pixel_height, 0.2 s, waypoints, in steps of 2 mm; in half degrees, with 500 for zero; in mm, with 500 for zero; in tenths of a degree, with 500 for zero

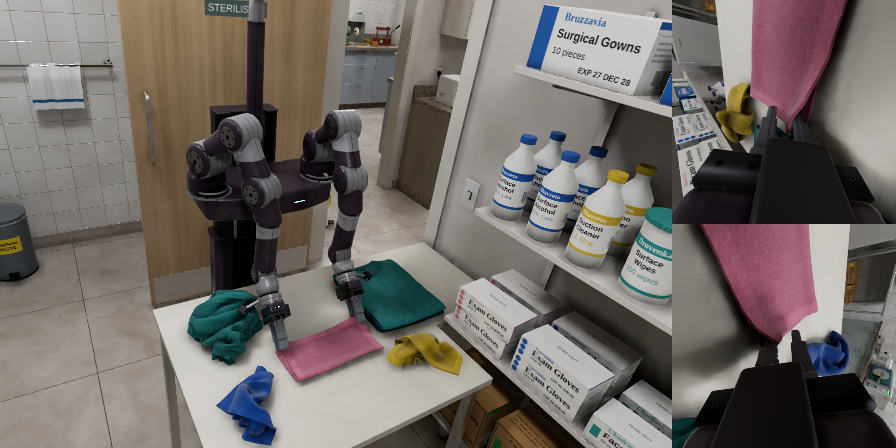R -56 980 1007, 34 67 -66, 32 -74 -59, 22. L 176 980 1152, 35 67 -65, -32 74 60, 22. Base. Camera 1815, 5 48 87, 99 -10 0

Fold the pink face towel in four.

R280342419 L356316418500500500500
